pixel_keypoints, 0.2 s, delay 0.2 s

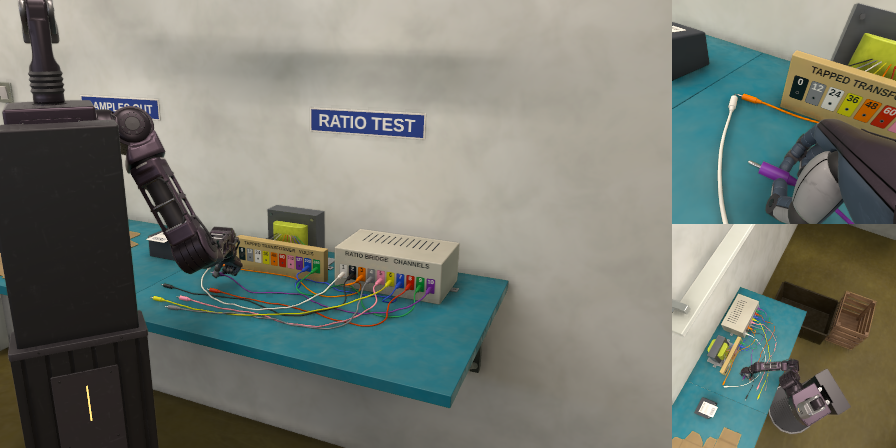R -351 159 1822, -42 81 41, 48 -18 86, 3, tips 14 27 90, 15 47 92, 6 38 54, -8 34 48, -18 34 43. Base. Camera 724, 0 -95 -30

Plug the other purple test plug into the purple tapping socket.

R410529487396575497399573492t500504499i501496498m500500500r499501500l500500500
